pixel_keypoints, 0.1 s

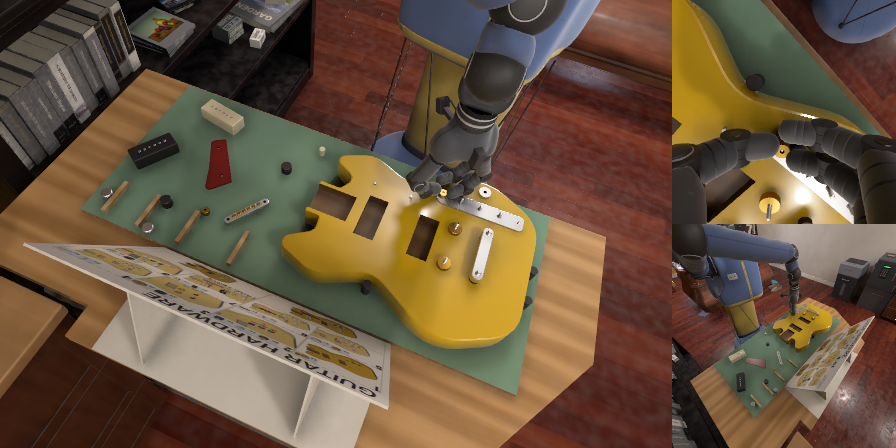R 192 -61 825, -8 53 84, 94 -23 23, 2, tips 0 -16 159, 15 5 157, -15 13 161. Base. Camera 716, 8 -52 -85

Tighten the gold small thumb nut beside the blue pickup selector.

R624382502599450503608447501t500506496i500500500m500492496 B500500500
